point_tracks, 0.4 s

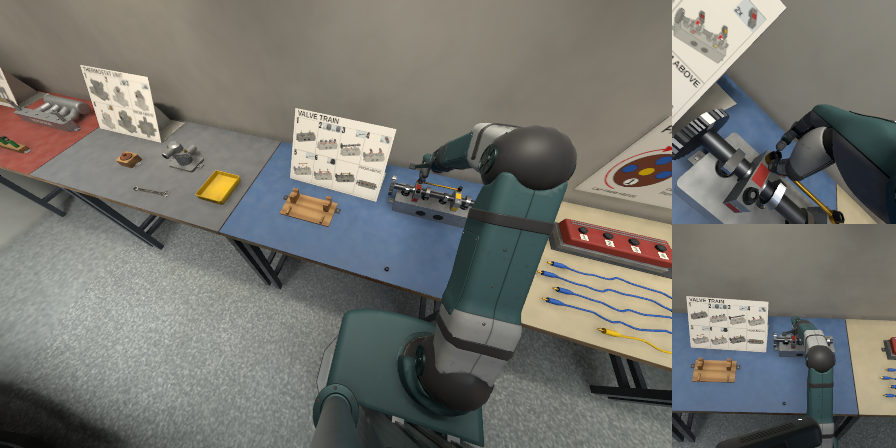R 335 -182 873, 1 51 86, 24 -83 50, 8, tips 14 30 125, 18 62 125, 6 44 69. Base. Camera 780, 0 -54 -84
0: (432.1, 152.3, 0.770)
1: (420.7, 179.0, 0.866)
2: (421.1, 173.8, 0.880)
3: (0.014, 0.030, 0.125)
4: (0.018, 0.062, 0.125)
5: (0.006, 0.044, 0.069)
base: (0.000, 0.000, 0.000)

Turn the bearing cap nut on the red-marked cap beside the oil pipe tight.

0: (432.2, 152.2, 0.770)
1: (420.8, 178.2, 0.868)
2: (421.0, 174.4, 0.878)
3: (0.008, 0.042, 0.124)
4: (0.025, 0.051, 0.124)
5: (0.006, 0.044, 0.068)
